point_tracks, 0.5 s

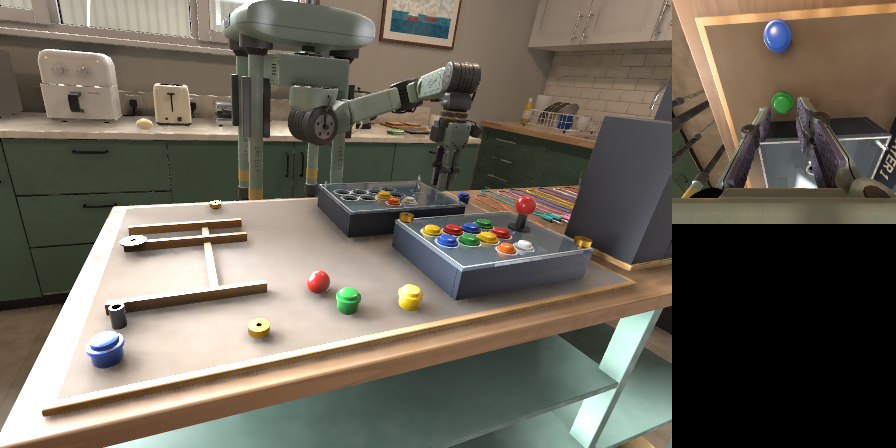R 271 -113 937, -8 93 37, 31 38 -87, 33. Base. Camera 305, 8 -92 -38
0: (449.3, 131.9, 0.893)
1: (434.4, 176.5, 0.960)
2: (446.0, 182.1, 0.914)
base: (0.000, 0.000, 0.000)

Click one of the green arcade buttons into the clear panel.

0: (448.9, 135.2, 0.898)
1: (434.2, 179.3, 0.966)
2: (445.7, 185.0, 0.920)
